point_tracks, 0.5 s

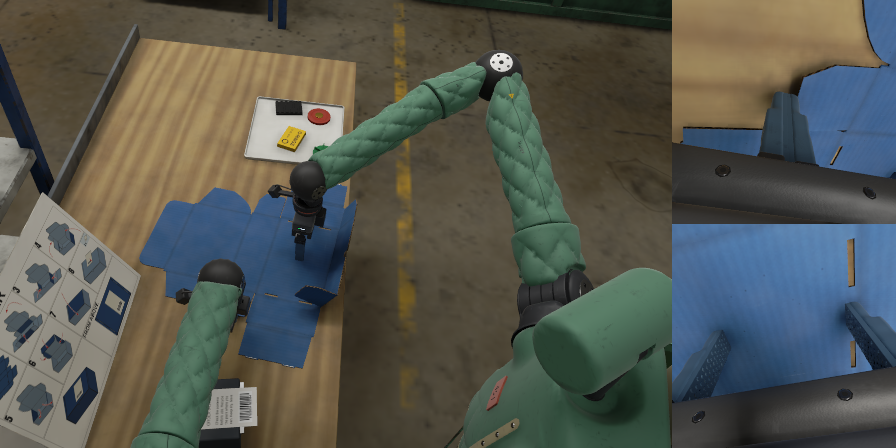R -79 37 1456, -10 64 76, 17 -75 64, 100. L -229 205 1292, -6 46 89, 19 -87 46, 0. Base. Camera 2019, 10 -64 -76
0: (306.1, 206.2, 1.364)
1: (298.1, 256.8, 1.417)
2: (308.1, 220.0, 1.494)
10: (225.2, 296.9, 1.186)
11: (232.3, 311.5, 1.297)
12: (229.9, 320.0, 1.287)
base: (0.000, 0.000, 0.000)

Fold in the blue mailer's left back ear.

0: (306.2, 208.2, 1.370)
1: (298.4, 258.7, 1.423)
2: (308.2, 222.0, 1.500)
10: (223.6, 303.7, 1.173)
11: (233.7, 306.4, 1.291)
12: (231.4, 315.4, 1.286)
